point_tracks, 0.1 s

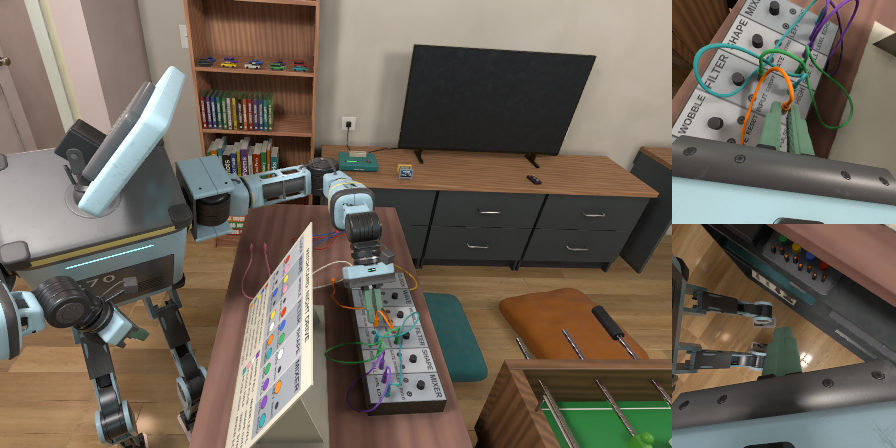R -423 239 895, 27 50 83, 77 40 -49, 0. L 89 212 947, 13 99 -8, -96 11 -27, 9. Base. Camera 781, 7 -83 -55
0: (99.1, 316.0, 0.796)
1: (137.7, 330.7, 0.900)
2: (142.7, 335.5, 0.890)
10: (366.4, 263.3, 0.957)
11: (367.8, 316.3, 0.943)
12: (379.4, 314.3, 0.951)
base: (0.000, 0.000, 0.000)

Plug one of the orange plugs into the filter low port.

0: (99.1, 316.0, 0.796)
1: (137.7, 330.6, 0.900)
2: (142.7, 335.6, 0.890)
10: (366.4, 263.3, 0.957)
11: (369.5, 316.0, 0.945)
12: (377.7, 314.6, 0.950)
